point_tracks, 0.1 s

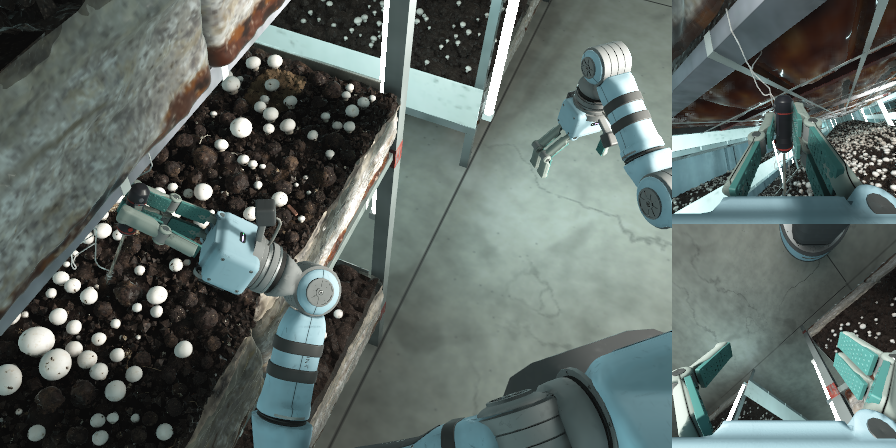R 435 -117 1342, 0 61 79, -94 26 -20, 120. L -224 -16 812, -84 -41 -36, -5 -59 81, 20. Camera 2116, 0 -61 -79
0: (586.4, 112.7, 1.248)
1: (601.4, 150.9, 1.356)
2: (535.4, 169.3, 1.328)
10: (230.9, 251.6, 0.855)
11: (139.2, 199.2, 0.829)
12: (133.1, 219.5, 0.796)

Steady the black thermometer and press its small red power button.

0: (586.5, 112.8, 1.247)
1: (601.5, 150.9, 1.356)
2: (535.5, 169.3, 1.328)
10: (233.9, 246.4, 0.851)
11: (141.1, 195.5, 0.821)
12: (136.2, 211.8, 0.795)
